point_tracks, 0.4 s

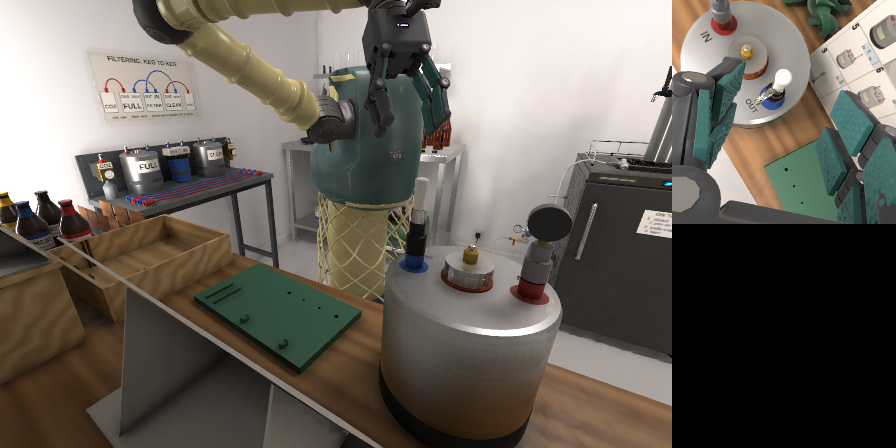R 99 -144 410, 13 97 -18, -98 10 -19, 64. Camera 1219, -1 -93 -38
0: (394.0, 39.4, 0.432)
1: (437.3, 115.5, 0.418)
2: (379.3, 117.3, 0.402)

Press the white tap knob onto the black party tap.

0: (386.6, 38.0, 0.458)
1: (426.9, 109.8, 0.444)
2: (372.0, 111.2, 0.429)
